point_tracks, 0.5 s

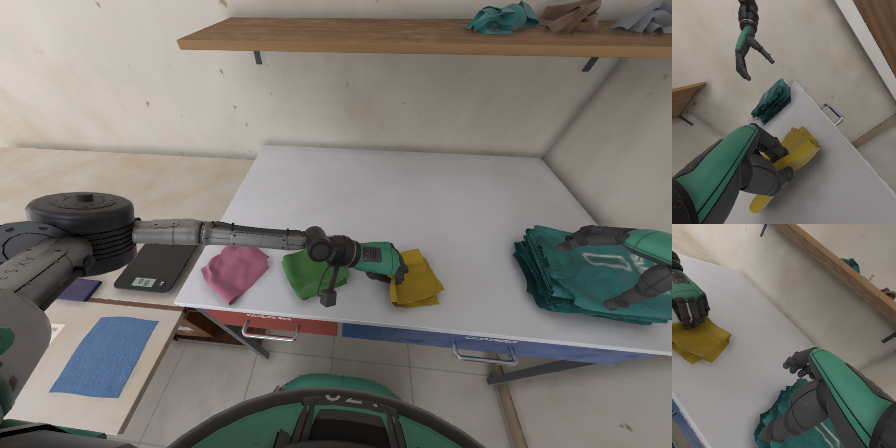R 432 83 382, -8 51 85, -23 -84 48, 88, tips 15 -5 125, 21 99 125, 4 98 125, -13 99 122, -28 99 105. L 133 135 545, 39 54 75, -92 19 34, 0, tips 16 -42 123, 21 -58 126, 4 -57 126, -12 -54 122, -28 -56 109. Base. Head 6 46. Camera 1352, -1 -65 -76
0: (689.1, 240.6, 0.280)
1: (614.8, 304.2, 0.356)
2: (565.1, 243.7, 0.408)
3: (0.015, -0.005, 0.125)
4: (0.021, 0.099, 0.125)
5: (0.004, 0.098, 0.125)
6: (-0.013, 0.099, 0.122)
7: (-0.028, 0.099, 0.105)
10: (377.9, 257.9, 0.454)
11: (385.7, 279.0, 0.548)
12: (394.1, 278.1, 0.541)
13: (0.016, -0.042, 0.123)
14: (0.021, -0.058, 0.126)
15: (0.004, -0.057, 0.126)
16: (-0.012, -0.054, 0.122)
17: (-0.028, -0.056, 0.109)
base: (0.000, 0.000, 0.000)
head: (0.101, 0.799)

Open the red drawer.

0: (689.2, 240.6, 0.280)
1: (614.8, 304.1, 0.356)
2: (565.3, 243.8, 0.409)
5: (0.004, 0.099, 0.125)
7: (-0.027, 0.099, 0.105)
10: (385.7, 254.2, 0.453)
11: (379.2, 278.7, 0.550)
12: (395.4, 278.2, 0.542)
13: (0.015, -0.030, 0.124)
14: (0.021, -0.064, 0.125)
15: (0.004, -0.063, 0.125)
16: (-0.012, -0.063, 0.122)
17: (-0.028, -0.066, 0.109)
